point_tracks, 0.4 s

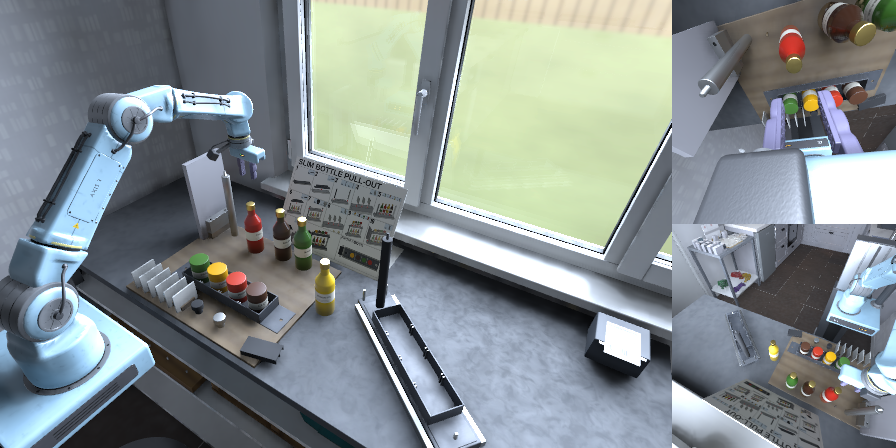R -281 -160 1211, -1 81 58, 84 32 -43, 34. Base. Camera 886, 1 -81 -58
0: (237.7, 133.2, 1.141)
1: (236.3, 168.1, 1.223)
2: (249.5, 172.8, 1.200)
base: (0.000, 0.000, 0.000)

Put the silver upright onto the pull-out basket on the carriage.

0: (238.1, 133.3, 1.140)
1: (236.6, 168.1, 1.221)
2: (249.8, 172.9, 1.198)
base: (0.001, 0.029, -0.001)
